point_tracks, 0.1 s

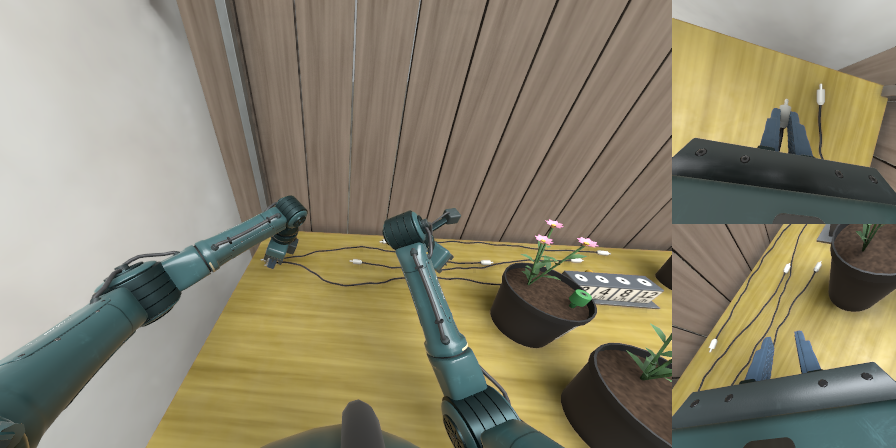R 246 84 561, 59 35 73, 54 51 -67, 30. L -187 111 661, -39 67 63, 8 -66 75, 12. Base. Camera 549, 0 -82 -57
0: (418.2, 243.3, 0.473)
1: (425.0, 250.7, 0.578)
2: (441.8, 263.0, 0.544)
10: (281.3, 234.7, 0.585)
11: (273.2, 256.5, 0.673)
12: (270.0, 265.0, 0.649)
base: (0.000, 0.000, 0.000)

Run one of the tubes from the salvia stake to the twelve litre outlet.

0: (420.6, 244.6, 0.474)
1: (427.5, 251.9, 0.579)
2: (444.0, 264.6, 0.544)
10: (276.2, 228.6, 0.566)
11: (273.2, 255.5, 0.650)
12: (271.8, 260.9, 0.635)
